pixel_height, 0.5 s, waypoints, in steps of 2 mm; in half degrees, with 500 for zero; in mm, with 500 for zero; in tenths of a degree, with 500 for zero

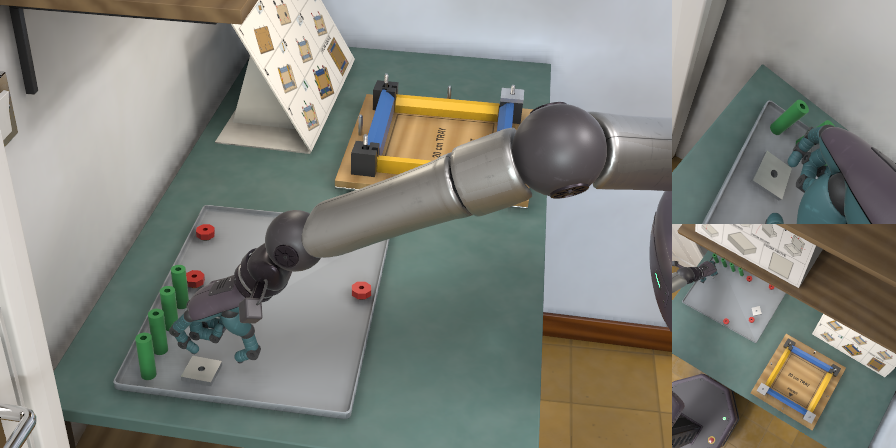R -161 919 1007, 0 100 0, -97 0 25, 33, tips 15 13 111, 15 80 112, 6 43 74, -10 40 66, -21 39 60. Base. Camera 1755, 0 57 82, 100 0 0

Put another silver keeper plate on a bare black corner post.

R201361412500500500501t500500500i500500499m500501499r500501500l500500499 B500500500
